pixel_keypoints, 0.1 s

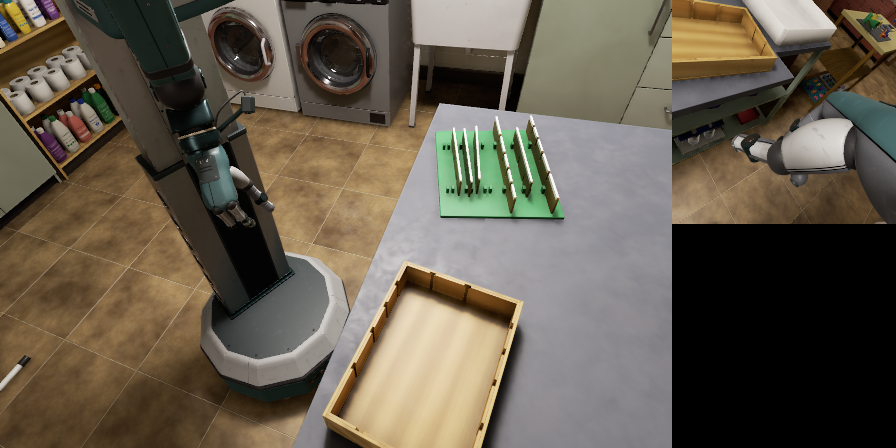R -154 -10 720, 27 54 80, 9 81 -58, 0, tips 58 38 118, 21 55 125, 5 31 92. Base. Camera 671, -11 -67 -73

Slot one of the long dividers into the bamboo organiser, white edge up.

R412422492449468498449483501t505501498i500500500m500496490
